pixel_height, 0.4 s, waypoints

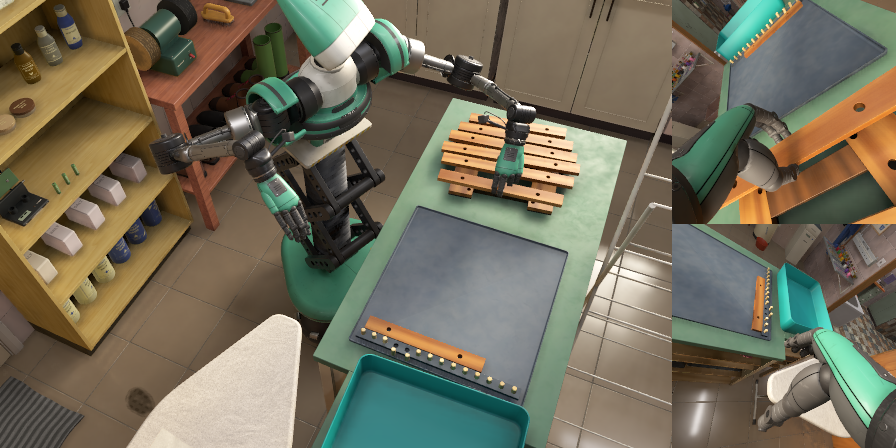R -183 1178 988, 0 100 0, 66 0 -75, 96, tips 15 -12 123, 21 106 124, 4 106 125, -12 107 122, -28 104 102. L 408 1376 1256, 1 100 -1, 35 1 94, 35, tips 15 -22 124, 24 -72 125, 7 -72 126, -10 -43 56, -22 -42 51. Base. Camera 1449, -5 77 63, 100 6 0

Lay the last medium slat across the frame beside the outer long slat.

R290219271t500500500i500500500m500500500r500500500l500500500 L504176059500498501485t502478493i499511498m499512497r500500500l501501500 B500500500
